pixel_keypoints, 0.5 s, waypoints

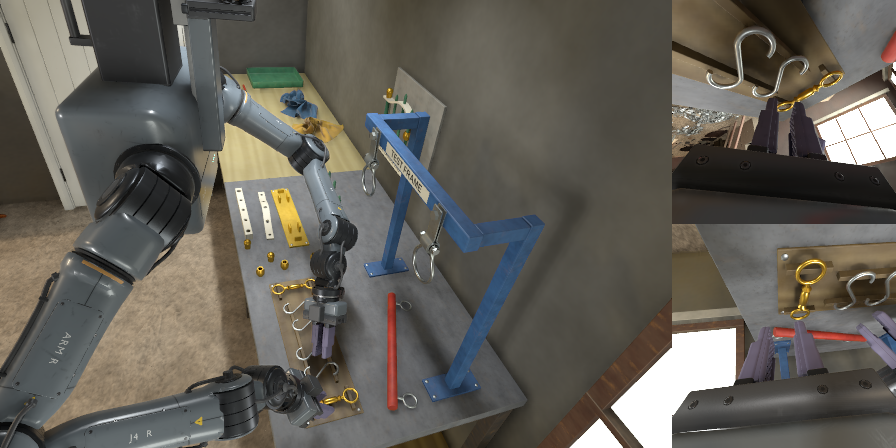R -28 377 872, 47 47 75, -46 -60 66, 26. L -33 304 998, -7 100 -1, 84 6 -54, 17. Base. Camera 941, 9 -77 -63

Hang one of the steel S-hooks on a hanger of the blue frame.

R454753500 L498633527493709522480701521 B500500500
